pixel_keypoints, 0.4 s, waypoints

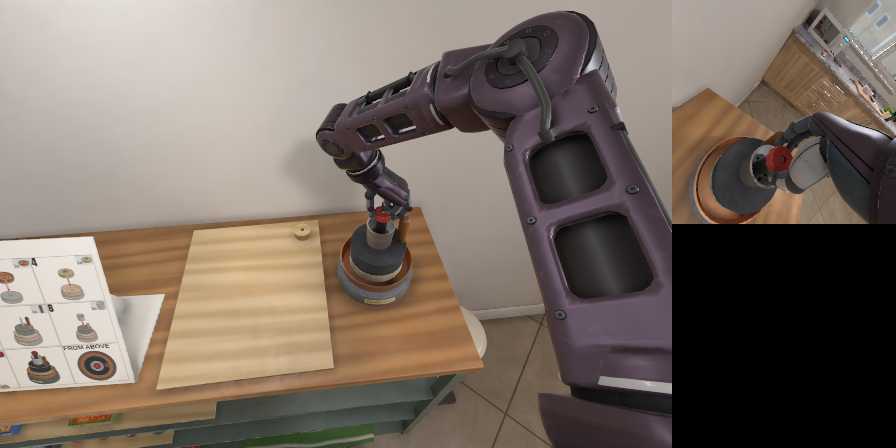R 92 -24 615, -8 66 75, 100 7 5, 28, tips 9 19 104, 22 58 105, 5 60 105, -8 36 47, -18 35 43. Base. Camera 663, 0 -66 -75

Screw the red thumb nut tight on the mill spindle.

R561408499530479498562483499t500491500i500510500m500509500r500499500l501499500 B500500500
